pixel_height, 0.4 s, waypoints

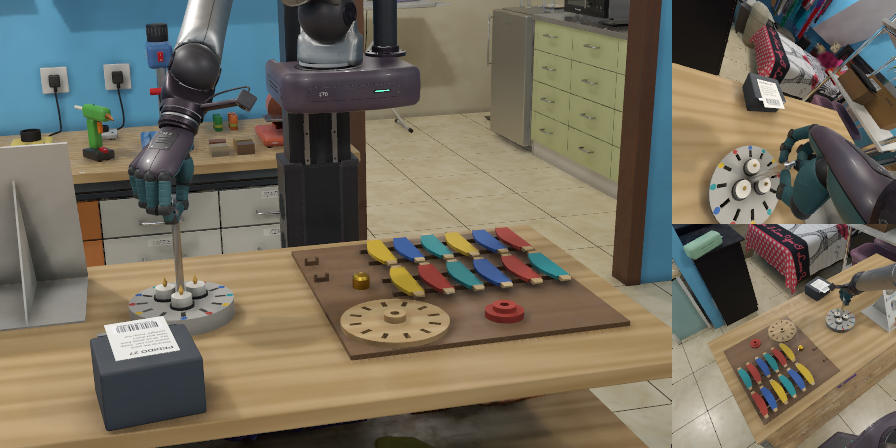R -248 414 1325, 0 100 0, -39 0 -92, 0, tips 14 36 107, 24 56 109, 7 45 69, -10 41 62, -22 41 56. Base. Camera 561, -1 30 95, 100 3 0

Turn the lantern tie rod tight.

R172223145500500500501t507510494i498491494m500500499r500500500l500500499 B499500500
